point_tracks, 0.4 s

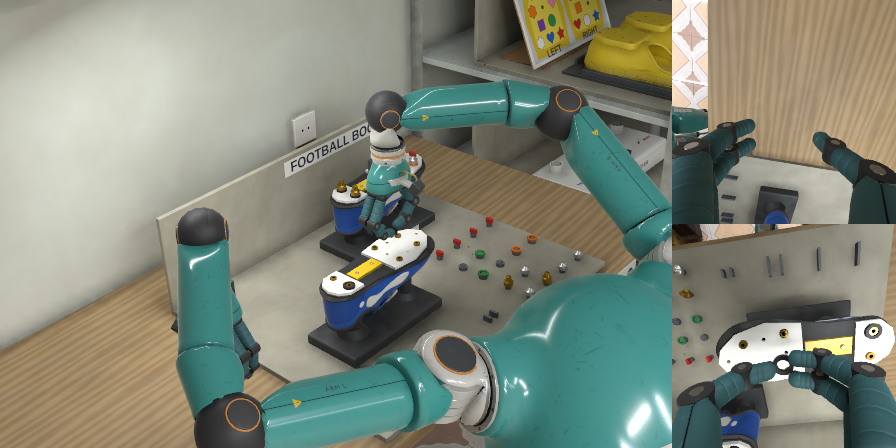R 99 15 1707, 6 86 50, -74 38 -56, 12, tips 0 -17 130, 12 13 131, -12 11 131. L -172 214 1441, 6 86 51, -81 -25 52, 62, tips 0 40 145, 12 -39 146, -12 -39 147. Base. Camera 1076, -5 -86 -50
0: (387.8, 171.7, 1.647)
1: (396.2, 227.8, 1.715)
2: (383.8, 234.5, 1.698)
3: (0.000, -0.017, 0.130)
4: (0.012, 0.013, 0.131)
5: (-0.012, 0.011, 0.131)
10: (211.7, 299.0, 1.380)
11: (201.4, 354.8, 1.462)
12: (242.1, 372.7, 1.419)
13: (0.000, 0.040, 0.145)
14: (0.012, -0.039, 0.146)
15: (-0.012, -0.039, 0.147)
base: (0.000, 0.000, 0.000)

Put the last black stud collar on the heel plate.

0: (344.8, 191.2, 1.603)
1: (352.5, 248.9, 1.669)
2: (344.5, 253.6, 1.658)
3: (0.000, -0.012, 0.127)
4: (0.012, 0.009, 0.128)
5: (-0.012, 0.007, 0.129)
10: (211.6, 299.0, 1.380)
11: (201.3, 354.7, 1.462)
12: (242.3, 372.8, 1.419)
13: (0.000, 0.041, 0.145)
